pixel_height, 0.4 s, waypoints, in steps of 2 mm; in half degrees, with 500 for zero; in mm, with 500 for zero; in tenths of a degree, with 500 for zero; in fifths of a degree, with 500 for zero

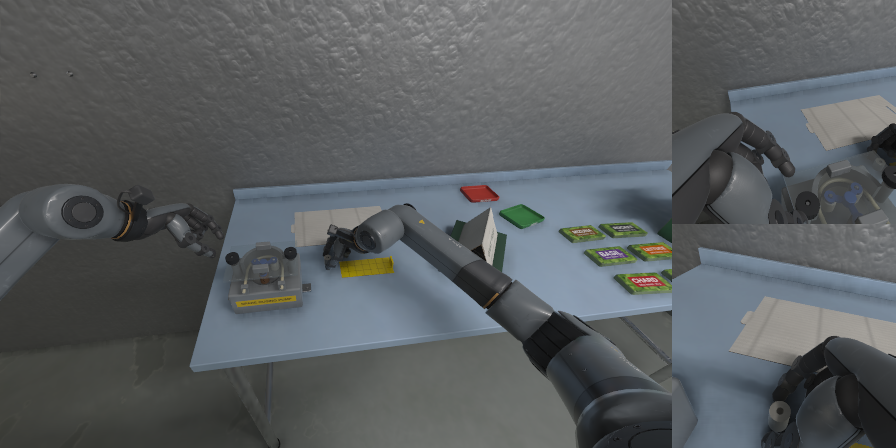R -18 538 512, -46 88 -8, -3 8 100, 16, tips 17 24 123, 26 69 124, 6 44 74, -13 40 67. L -251 377 403, 57 82 1, 14 -8 -99, 19, tips 17 -21 123, 26 -71 125, 6 -44 75, -13 -40 67. Base. Head -14 39. Camera 1405, 0 63 78, 100 0 0

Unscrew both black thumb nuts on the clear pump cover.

R328246455500500500499t500501500i500500500m500500501r500500500 L211242514500500500501t500500500i500500500m500500500r500500499 B500500500 E500500
